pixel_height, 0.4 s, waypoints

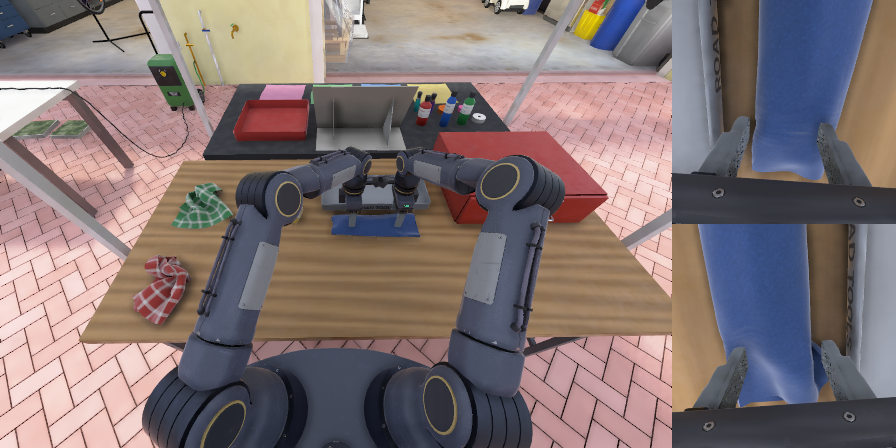R 206 647 549, -1 100 -1, 0 1 100, 64. L 53 647 548, 0 100 -1, 0 -1 -100, 58. Base. Head 0 52. Camera 693, 0 79 62, 100 0 0

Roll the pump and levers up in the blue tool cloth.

R396214046501500500495 L351214046500500500497 B500500500
